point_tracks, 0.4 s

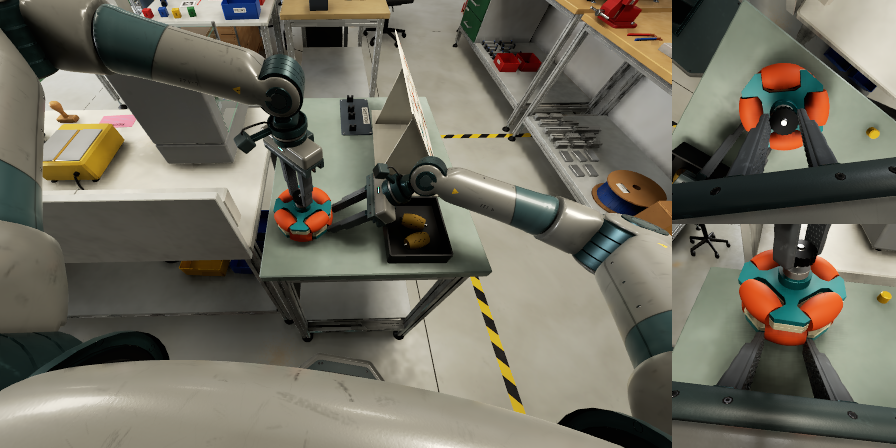R -4 -16 691, -77 33 55, 5 -83 56, 55. L -85 -69 621, 0 56 83, -71 -58 39, 38. Base. Head 8 56. Camera 590, 0 -56 -83
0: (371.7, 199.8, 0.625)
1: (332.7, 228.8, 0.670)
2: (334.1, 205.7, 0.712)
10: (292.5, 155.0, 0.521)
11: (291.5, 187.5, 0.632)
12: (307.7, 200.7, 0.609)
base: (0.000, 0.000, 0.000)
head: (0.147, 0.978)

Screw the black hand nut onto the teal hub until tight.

0: (371.7, 199.7, 0.625)
1: (332.8, 227.1, 0.673)
2: (334.0, 207.1, 0.709)
10: (292.2, 155.6, 0.523)
11: (296.9, 187.1, 0.635)
12: (301.5, 202.1, 0.610)
